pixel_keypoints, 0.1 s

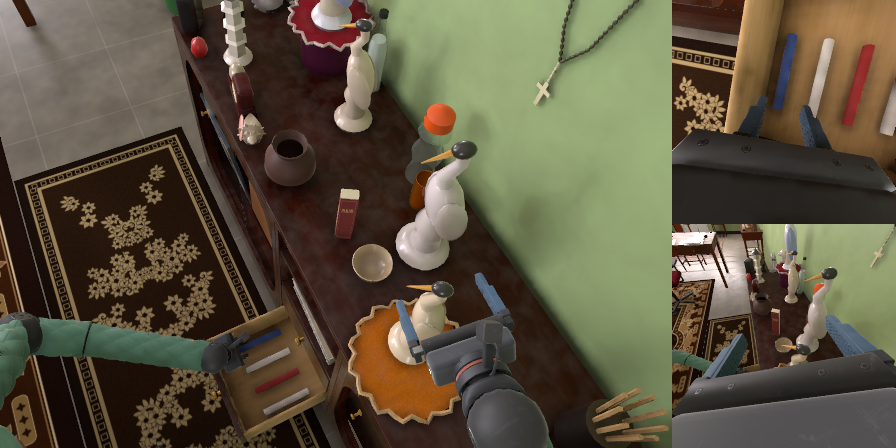R 153 105 761, -21 -63 75, 94 -33 -2, 110. L -311 408 1721, 21 10 97, 43 88 -19, 46. Camera 1937, 7 -48 -87

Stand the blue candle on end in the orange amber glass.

R638709500562629500646585500 L393689506411696506403669506
